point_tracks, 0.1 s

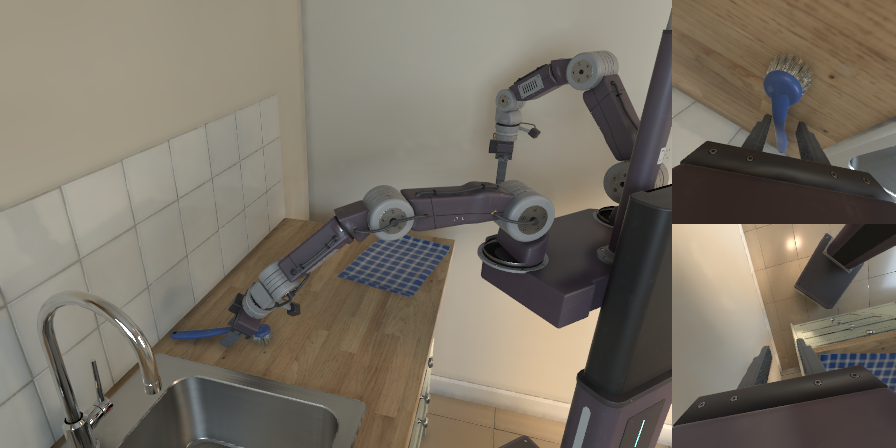R 515 -127 1530, 2 90 43, -32 41 -85, 44. L -249 256 1151, -52 55 65, -19 67 -72, 44. Camera 744, -1 -90 -43
0: (503.8, 145.6, 1.479)
1: (499.1, 179.3, 1.558)
2: (498.5, 186.2, 1.503)
10: (250.3, 309.2, 1.073)
11: (224.8, 342.8, 1.128)
12: (234.1, 320.3, 1.174)

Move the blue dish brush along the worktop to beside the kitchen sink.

0: (503.7, 145.6, 1.479)
1: (499.1, 179.3, 1.557)
2: (498.4, 186.2, 1.503)
10: (250.4, 309.8, 1.074)
11: (224.8, 342.5, 1.131)
12: (233.8, 321.0, 1.174)
